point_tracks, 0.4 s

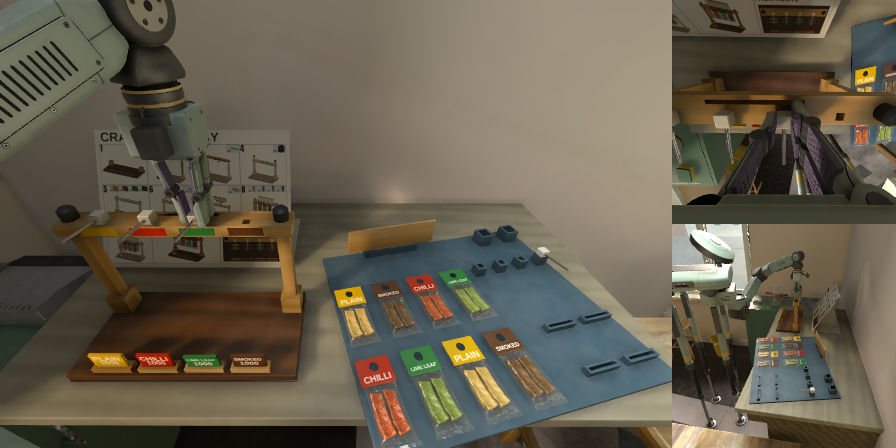R -214 -21 433, 0 81 58, 100 0 0, 18. Base. Head -20 36. Camera 493, 0 -81 -59
0: (166.1, 129.6, 0.363)
1: (180.7, 209.1, 0.433)
2: (205.7, 209.2, 0.434)
base: (0.000, 0.000, 0.000)
head: (-0.349, 0.628)

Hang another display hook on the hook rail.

0: (166.2, 129.8, 0.364)
1: (177.1, 209.3, 0.434)
2: (209.5, 209.3, 0.434)
head: (-0.352, 0.628)
